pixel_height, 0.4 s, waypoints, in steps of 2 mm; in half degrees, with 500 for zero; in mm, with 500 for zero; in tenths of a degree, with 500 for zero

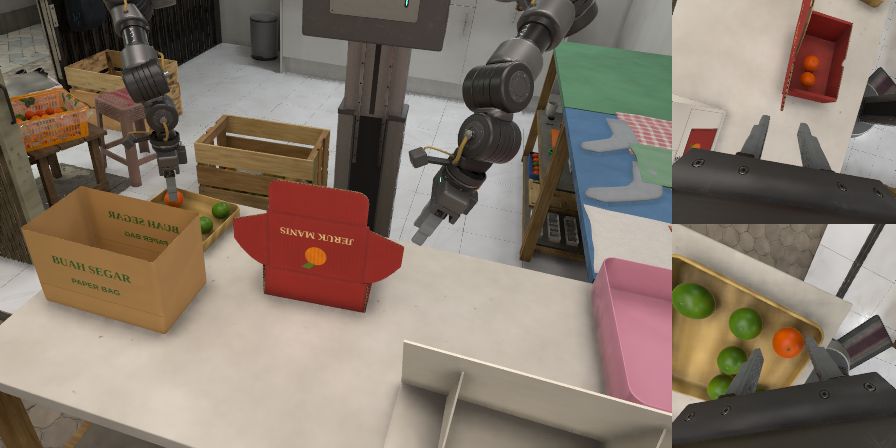R -374 707 1132, 0 100 0, -31 0 95, 60. L 185 534 762, -36 93 9, 21 -2 98, 40. Base. Camera 1533, 3 57 82, 100 -6 0

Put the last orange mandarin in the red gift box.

R173199397500500500500 L420229500 B500500500
